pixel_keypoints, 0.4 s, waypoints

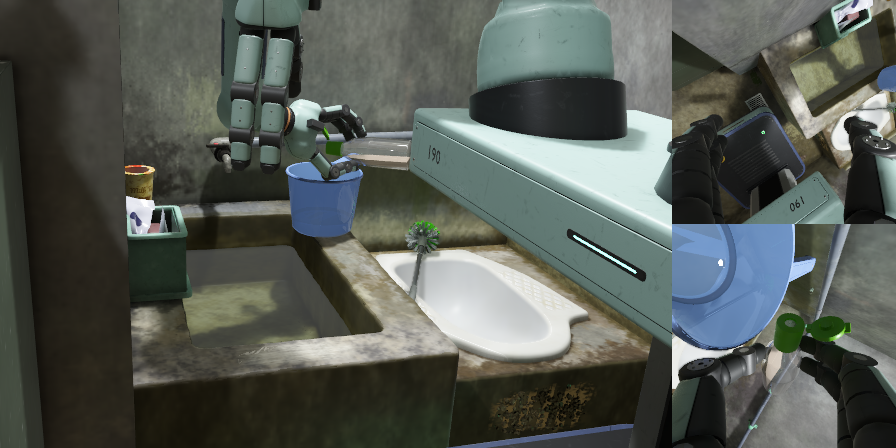R 31 -153 1522, 72 21 67, 9 -97 21, 41, tips 0 -34 176, 15 26 178, -15 32 177. L -67 -121 827, -5 83 56, 15 -54 83, 152, tips 0 92 177, 15 -91 178, -15 -91 178. Camera 526, 5 -95 -32

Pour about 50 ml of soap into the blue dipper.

R466367504514399500513367499t500520494i500483495m500487497 L440174500t500500500
